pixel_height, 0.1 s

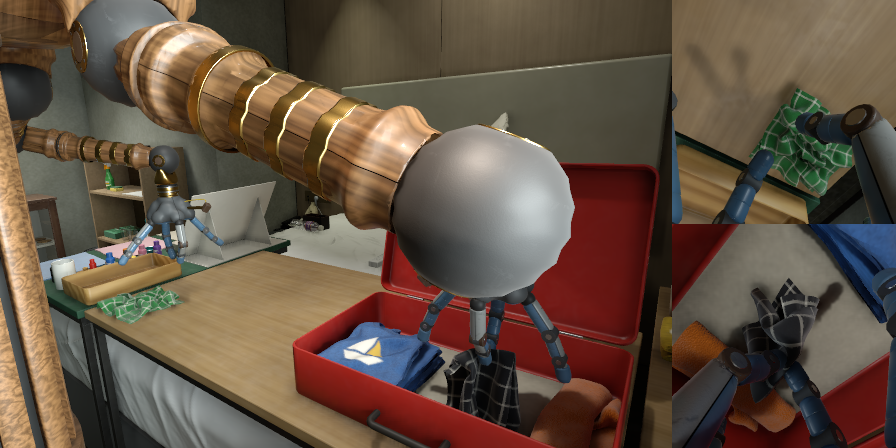R 240 386 655, 0 100 0, 60 0 80, 0, tips 0 -10 179, 116 0 177, 3 9 179, -115 0 177. L -489 364 1217, 0 100 0, 64 0 -77, 40, tips 0 30 179, 140 0 163, 0 -30 178, -146 0 157. Base. Camera 502, -1 23 97, 100 4 0

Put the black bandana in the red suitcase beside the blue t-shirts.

R489348114500500500501t500519488i500500500m497473482r500500500 L175255138500500500501t500500500i506500494m500500500r500500501 B500500500
